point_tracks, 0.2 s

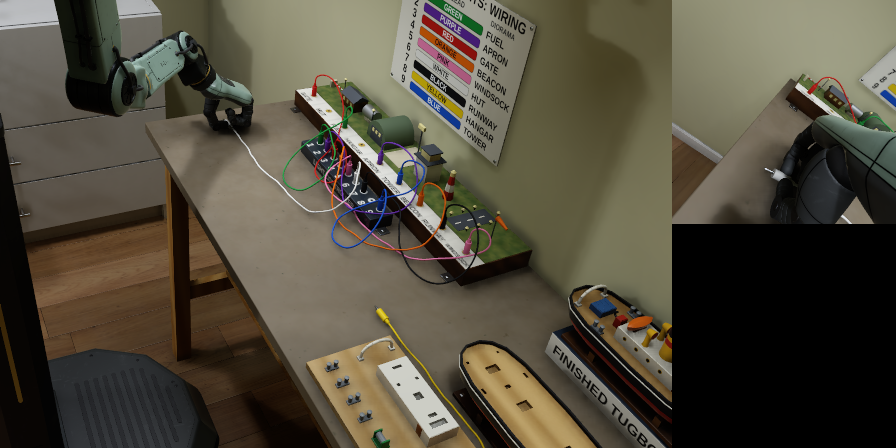R -254 -227 1777, -8 78 62, 89 -23 39, 0, tips 22 44 127, 26 67 129, 8 52 85, -13 49 76. Base. Camera 916, 10 -79 -60
0: (228.5, 83.6, 1.703)
1: (225.2, 129.2, 1.773)
2: (233.1, 127.7, 1.781)
3: (0.022, 0.044, 0.127)
4: (0.026, 0.067, 0.129)
5: (0.008, 0.052, 0.085)
6: (-0.013, 0.049, 0.076)
base: (0.000, 0.000, 0.000)

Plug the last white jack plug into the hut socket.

0: (228.6, 82.4, 1.701)
1: (225.2, 128.1, 1.772)
2: (233.1, 126.7, 1.779)
3: (0.024, 0.059, 0.120)
4: (0.028, 0.052, 0.121)
5: (0.008, 0.052, 0.082)
6: (-0.013, 0.049, 0.073)
